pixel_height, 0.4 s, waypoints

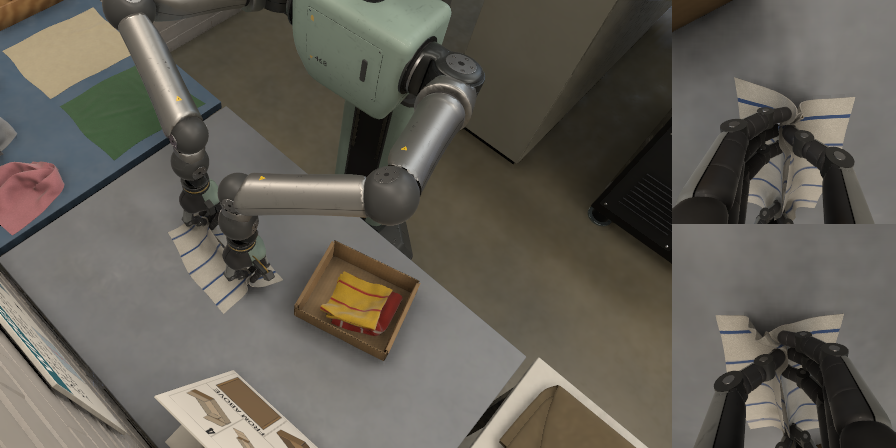R -220 1159 675, 1 100 0, 78 -1 62, 0, tips 0 -7 142, 23 3 144, 0 10 147, -23 2 144. L -110 1158 539, 1 100 0, -78 1 -63, 0, tips 0 7 142, 23 -1 143, 0 -11 146, -23 -4 144. Base. Camera 1202, 7 86 50, 100 -8 0

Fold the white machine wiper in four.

R204216054500500501499t500510495i500498499m500489496r500497499 L245269054499500500499t500491496i500500500m500510497r500503499 B500500500
